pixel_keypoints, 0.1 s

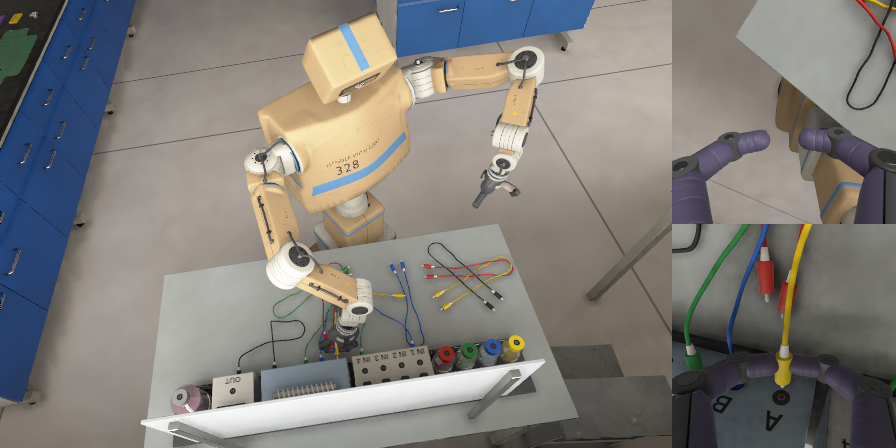R 0 390 1275, -19 68 71, 97 2 24, 6, tips 0 -12 129, 0 11 130. L 480 -79 1379, -1 48 88, -64 67 -38, 21, tips 0 19 130, 0 -19 131. Base. Camera 1312, -9 -55 -83

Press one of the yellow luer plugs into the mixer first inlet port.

R507659499497688500502689498t500519486i500471476 L655432500639471499647456501t500500500i500500500 B500500500
